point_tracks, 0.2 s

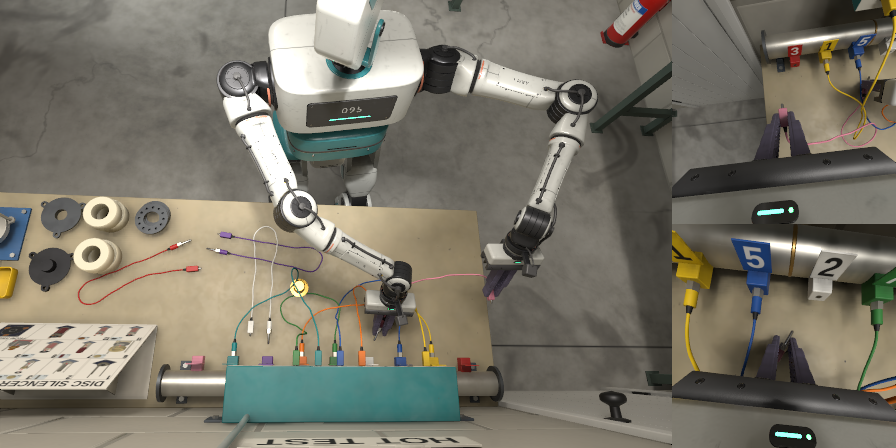R 127 308 1175, -10 69 71, -99 -8 -6, 17. L 412 177 1075, -8 69 72, -100 -1 -9, 15. Base. Camera 1214, 9 -32 -94
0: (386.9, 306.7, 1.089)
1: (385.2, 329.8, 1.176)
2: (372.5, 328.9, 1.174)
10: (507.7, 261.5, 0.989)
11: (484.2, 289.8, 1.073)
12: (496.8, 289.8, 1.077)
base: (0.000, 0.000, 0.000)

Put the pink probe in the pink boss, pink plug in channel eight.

0: (382.7, 306.4, 1.088)
1: (381.2, 328.8, 1.176)
2: (374.4, 329.5, 1.174)
10: (507.7, 261.5, 0.989)
11: (486.8, 289.8, 1.074)
12: (494.0, 289.8, 1.076)
